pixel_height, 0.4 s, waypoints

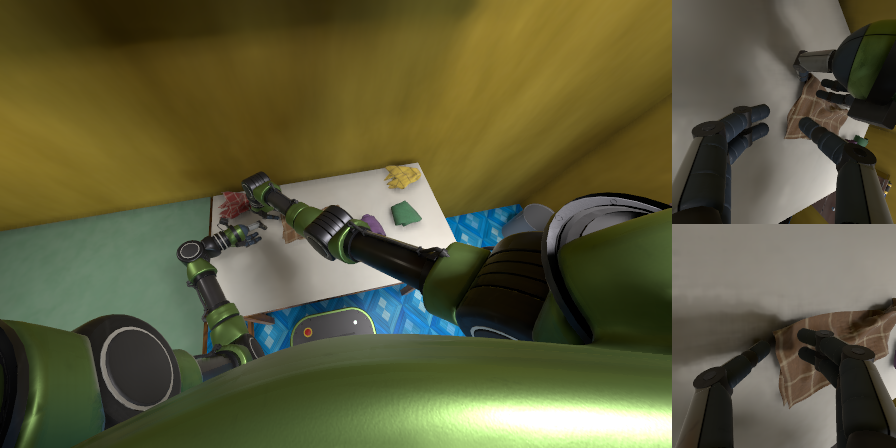R -230 823 458, 39 91 13, 90 -41 15, 30, tips 0 -24 146, 12 23 147, -12 23 147. L -290 779 360, 41 77 48, 65 -62 43, 32, tips 0 25 145, 12 -24 147, -12 -24 147. Base. Head -11 63. Camera 853, 0 89 45, 100 0 0

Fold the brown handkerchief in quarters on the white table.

R285214026500500500501t500500500i500500501m500500500 L259231074500500500501t500500500i500499500m500500500 E500500
